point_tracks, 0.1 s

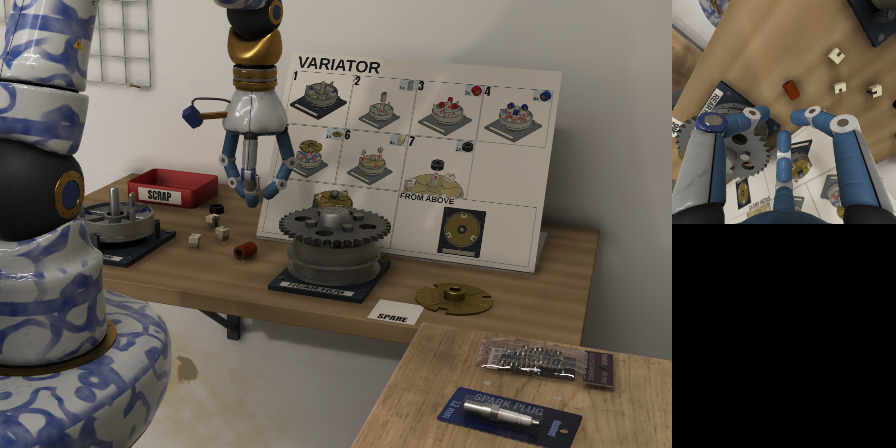R -113 -44 1291, -2 95 31, 7 -31 95, 26, tips 0 -27 145, 15 9 143, -16 9 143. Base. Camera 473, 3 -95 -32
0: (254.2, 107.7, 1.253)
1: (251.9, 196.6, 1.269)
2: (257.0, 187.6, 1.312)
3: (0.000, -0.027, 0.145)
4: (0.015, 0.009, 0.143)
5: (-0.016, 0.009, 0.143)
base: (0.000, 0.000, 0.000)

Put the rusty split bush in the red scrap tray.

0: (248.9, 117.1, 1.262)
1: (241.9, 207.2, 1.269)
2: (256.2, 194.4, 1.330)
3: (0.000, -0.031, 0.147)
4: (0.027, 0.015, 0.147)
5: (-0.026, 0.015, 0.147)
